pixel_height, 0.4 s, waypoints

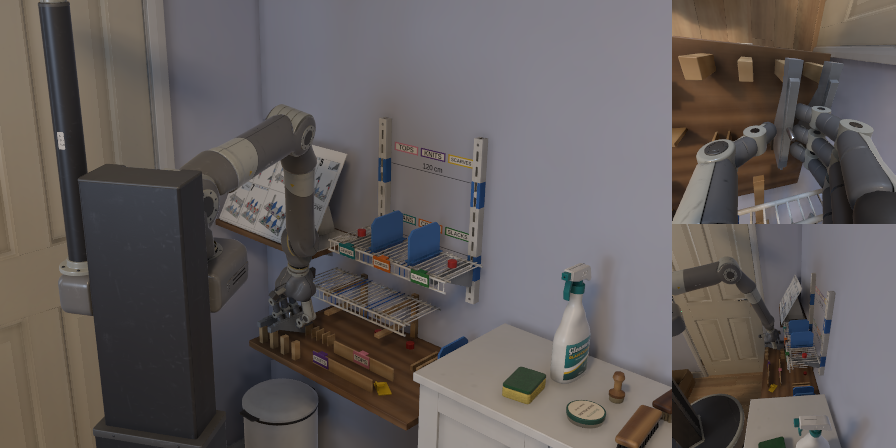R -123 1063 2158, -9 96 28, -70 -26 66, 19, tips 0 -22 176, 30 20 178, 0 20 178, -30 20 178. Base. Camera 1131, 0 34 94, 100 0 0

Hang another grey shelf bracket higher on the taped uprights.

R293317068500500500492t500504500i500496500m500495500r500495500 B500500500
